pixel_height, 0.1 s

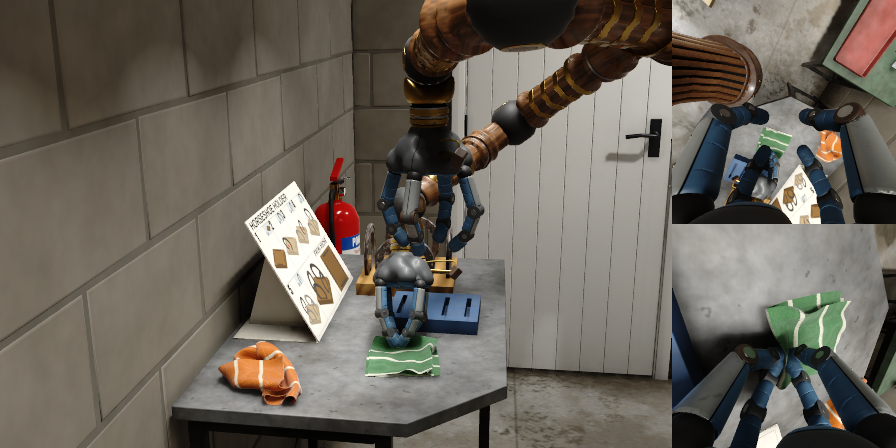R 115 656 1526, -9 90 -42, -82 -30 -48, 6, tips 0 -12 178, 13 5 179, 2 14 180, -11 -3 181. L 139 350 1208, 0 100 -3, -48 -2 -88, 65, tips 0 43 179, 42 0 178, 0 -42 179, -42 0 178. Base. Camera 682, -1 26 97, 100 3 0

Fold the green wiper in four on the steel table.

R399337026500500500494t500510494i483495490m498480488r520503487 L428238332500500500501t500500500i500500500m500499500r500500500 B500500500
